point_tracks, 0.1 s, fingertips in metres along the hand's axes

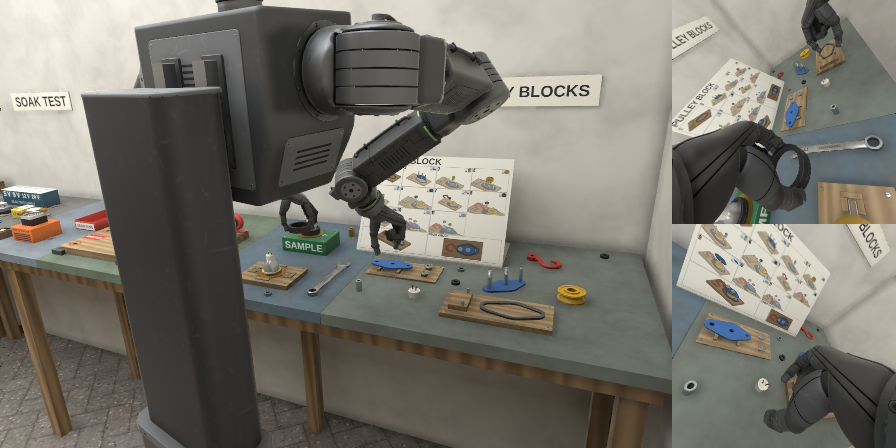R 115 53 1090, 5 95 32, 85 -21 49, 25, tips 12 14 104, 13 65 105, 5 37 62, -8 34 55, -18 32 50. L -100 5 1261, 6 95 32, -98 11 -16, 54, tips 13 -11 104, 17 -77 106, 3 -77 105, -10 -73 103, -23 -73 92. Base. Camera 543, -5 -95 -32
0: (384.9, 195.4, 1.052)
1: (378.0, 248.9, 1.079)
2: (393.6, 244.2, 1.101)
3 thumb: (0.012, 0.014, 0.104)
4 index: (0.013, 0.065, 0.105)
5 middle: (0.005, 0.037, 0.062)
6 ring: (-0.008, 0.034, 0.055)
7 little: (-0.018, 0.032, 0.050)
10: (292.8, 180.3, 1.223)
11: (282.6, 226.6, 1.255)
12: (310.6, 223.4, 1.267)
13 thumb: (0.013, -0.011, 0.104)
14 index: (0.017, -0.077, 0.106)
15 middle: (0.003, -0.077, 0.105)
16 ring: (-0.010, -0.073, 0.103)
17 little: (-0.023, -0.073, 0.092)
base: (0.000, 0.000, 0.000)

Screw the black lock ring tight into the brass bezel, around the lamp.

0: (385.6, 195.6, 1.052)
1: (378.5, 249.0, 1.080)
2: (394.3, 244.4, 1.102)
3 thumb: (0.012, 0.014, 0.105)
6 ring: (-0.008, 0.033, 0.055)
7 little: (-0.018, 0.032, 0.049)
10: (293.5, 180.3, 1.223)
11: (286.1, 226.2, 1.257)
12: (308.3, 223.8, 1.266)
13 thumb: (0.013, -0.030, 0.102)
14 index: (0.017, -0.070, 0.107)
15 middle: (0.004, -0.064, 0.103)
16 ring: (-0.010, -0.073, 0.102)
17 little: (-0.023, -0.074, 0.092)
base: (-0.017, 0.002, 0.064)
